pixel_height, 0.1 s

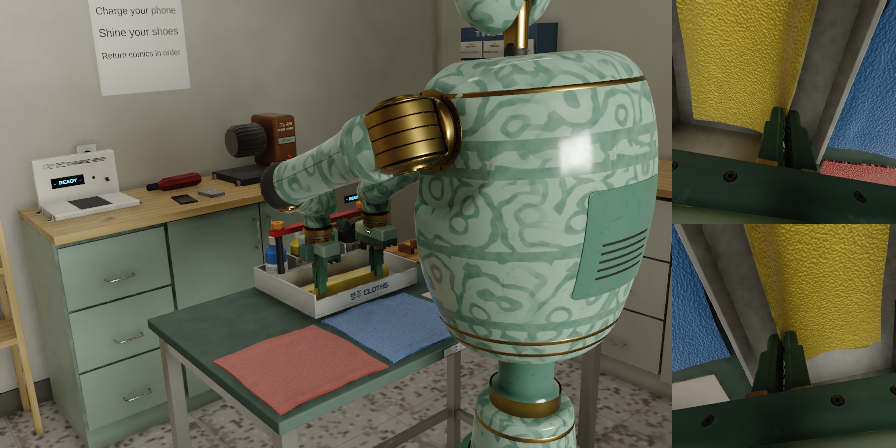R 76 559 1520, -1 100 1, -59 -1 81, 4. L -64 559 1415, -1 100 1, 58 2 -81, 4. Base. Camera 610, -1 27 96, 100 5 0

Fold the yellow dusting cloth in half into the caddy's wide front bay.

R377271047499500499499 L320288048498500499499 B500500500
